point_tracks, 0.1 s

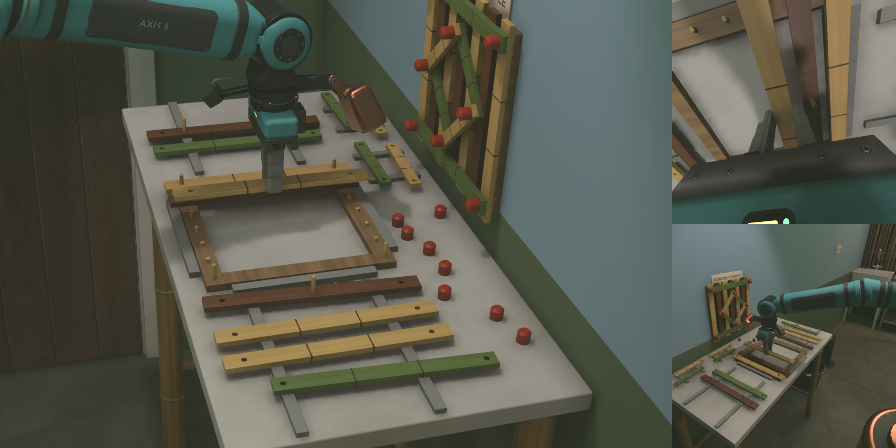R -93 -66 1633, -4 85 52, -28 -51 81, 25. Camera 853, 4 -85 -52
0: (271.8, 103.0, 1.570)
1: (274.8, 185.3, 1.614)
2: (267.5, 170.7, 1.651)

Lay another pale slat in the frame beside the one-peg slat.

0: (271.4, 114.9, 1.581)
1: (272.4, 192.2, 1.635)
2: (269.2, 185.6, 1.651)
